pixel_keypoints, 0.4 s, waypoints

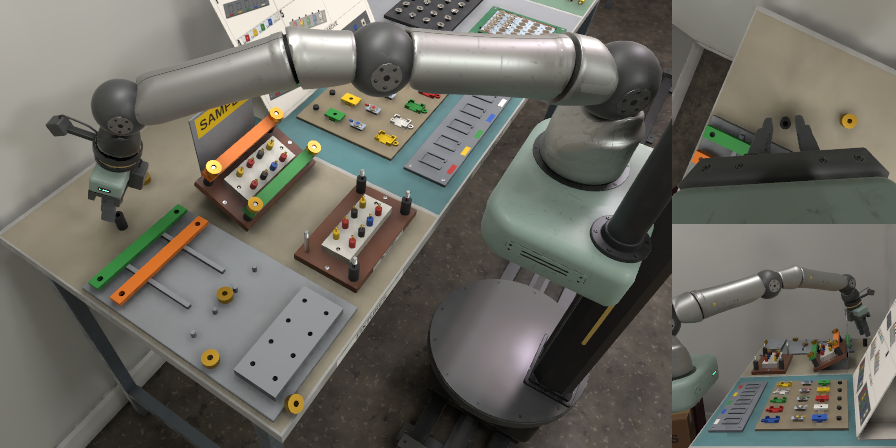R -373 -31 927, -35 58 74, 6 -77 64, 32. Base. Camera 755, 2 -64 -77

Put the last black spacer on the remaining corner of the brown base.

R287418525277503523286470522 B500500500
